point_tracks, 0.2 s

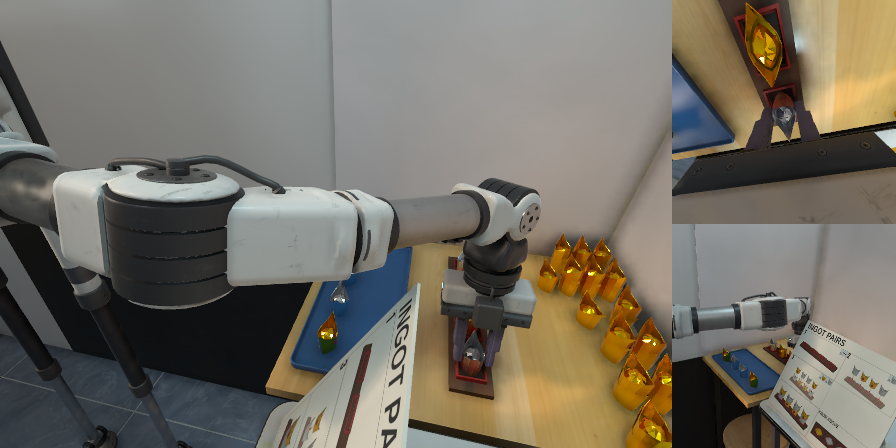R 199 187 538, -1 91 40, 97 11 -23, 31. Base. Camera 1233, -2 -85 -53
0: (487.3, 281.4, 0.490)
1: (454.2, 348.6, 0.544)
2: (491.5, 355.3, 0.533)
base: (0.000, 0.000, 0.000)

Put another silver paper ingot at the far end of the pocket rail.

0: (487.1, 282.6, 0.491)
1: (452.1, 349.2, 0.546)
2: (493.7, 356.7, 0.533)
